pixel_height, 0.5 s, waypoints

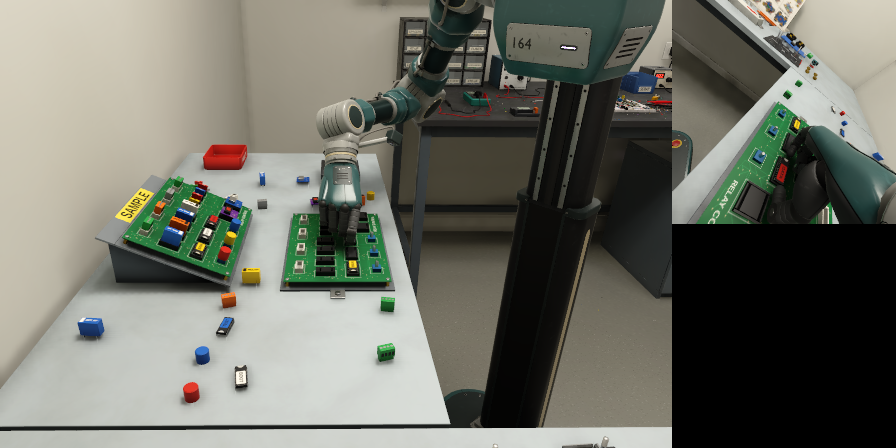R 28 435 837, 1 100 0, 1 0 -100, 27, tips 16 17 107, 16 76 108, 7 43 73, -10 41 63, -22 40 57. Base. Camera 456, 0 44 90, 100 -1 0

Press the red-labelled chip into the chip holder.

R348234028500500500499t500500500i500500500m500500501r500499503l501499502 B500500500
